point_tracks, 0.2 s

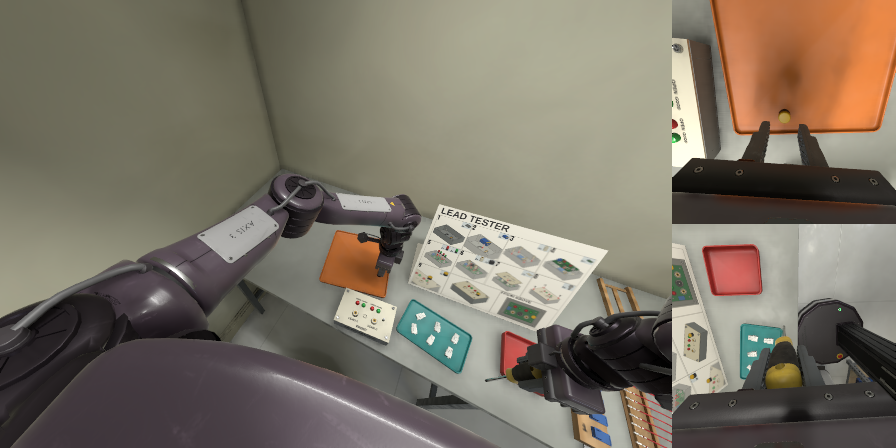R 371 291 435, 0 64 77, -41 70 -58, 33. L 162 152 774, 0 63 77, 38 -72 59, 35. Base. Head 20 50. Camera 755, 0 -64 -77
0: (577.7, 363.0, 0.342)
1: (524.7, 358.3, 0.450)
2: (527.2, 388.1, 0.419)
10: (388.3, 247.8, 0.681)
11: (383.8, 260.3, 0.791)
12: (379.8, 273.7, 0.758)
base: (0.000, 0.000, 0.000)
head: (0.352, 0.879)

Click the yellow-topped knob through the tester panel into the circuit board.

0: (577.6, 362.4, 0.342)
1: (525.2, 366.5, 0.440)
2: (526.2, 378.0, 0.429)
10: (387.5, 247.6, 0.682)
11: (383.1, 260.1, 0.791)
12: (379.0, 273.4, 0.758)
